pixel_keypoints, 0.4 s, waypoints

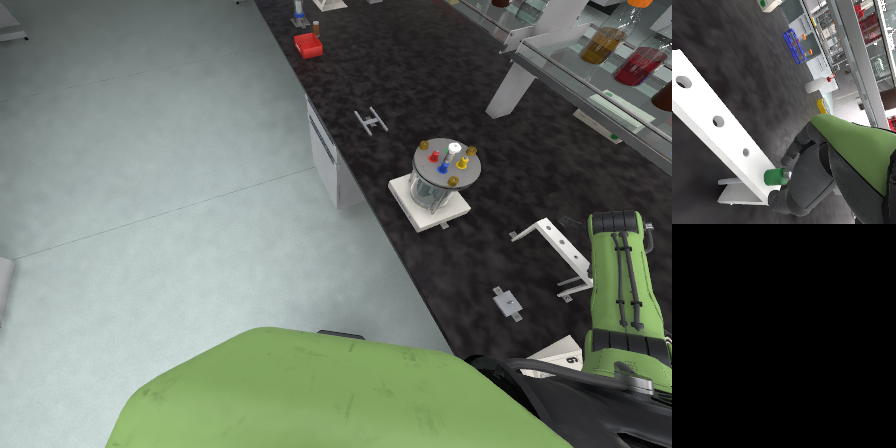R 689 120 653, 17 79 59, 93 -33 18, 21, tips 15 22 124, 15 72 126, 6 44 74, -10 40 66. Base. Camera 1589, 0 -49 -87

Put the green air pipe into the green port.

R781516509754571509763565507t500502500i500497500m500500499r500500500 B500500500
